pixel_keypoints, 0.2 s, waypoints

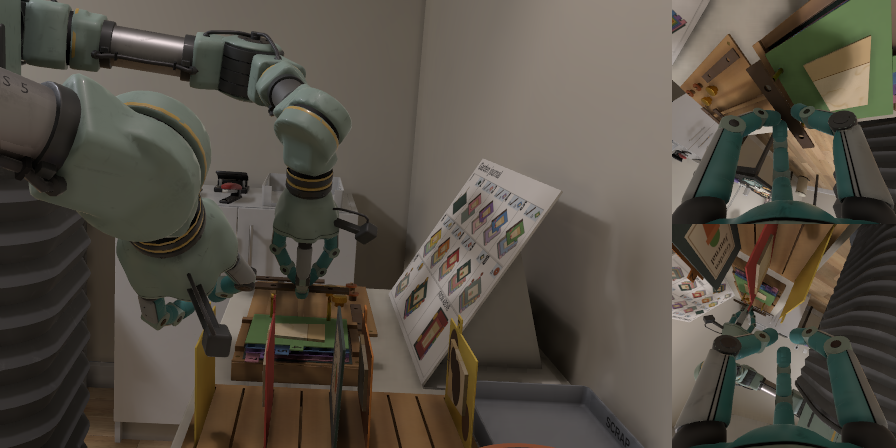R -129 61 676, -2 41 91, -100 -8 1, 17, tips 0 -17 146, 14 8 146, -14 8 147. L -47 80 1016, -8 85 53, 0 53 -85, 11, tips 0 18 146, 7 -9 144, -6 -9 144. Base. Camera 1168, 6 -98 -18

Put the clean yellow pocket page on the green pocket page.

R339551499380628498337626495t500499500i499499500m500499500 L472473502466590505466577496t500491496i496508496m505509496 B500500500
